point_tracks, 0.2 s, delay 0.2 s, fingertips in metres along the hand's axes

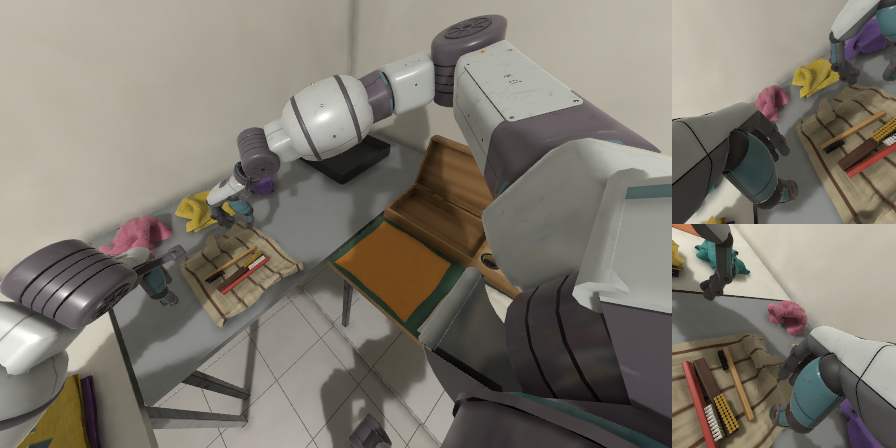R -288 -4 658, 1 66 75, -99 -10 10, 40, tips 21 27 153, 30 88 155, 6 88 154. L -384 148 505, 0 67 74, 71 53 -47, 40, tips 21 -27 153, 30 -88 155, 6 -88 154. Base. Head -45 48. Camera 1408, 0 -67 -74
0: (221.5, 190.1, 0.569)
1: (247.0, 222.7, 0.656)
2: (227.5, 220.7, 0.661)
3 thumb: (0.021, 0.027, 0.153)
4 index: (0.030, 0.088, 0.155)
5 middle: (0.006, 0.088, 0.154)
10: (128.1, 259.3, 0.416)
11: (169.5, 297.6, 0.491)
12: (160.1, 279.7, 0.519)
13 thumb: (0.021, -0.027, 0.153)
14 index: (0.030, -0.088, 0.155)
15 middle: (0.006, -0.088, 0.154)
base: (0.000, 0.000, 0.000)
head: (-0.784, 0.839)

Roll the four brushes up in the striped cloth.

0: (206.7, 189.4, 0.571)
1: (234.8, 219.9, 0.664)
2: (213.9, 221.9, 0.659)
3 thumb: (0.021, 0.028, 0.153)
4 index: (0.030, 0.088, 0.154)
10: (127.3, 258.6, 0.415)
11: (168.9, 296.9, 0.490)
12: (159.5, 279.0, 0.518)
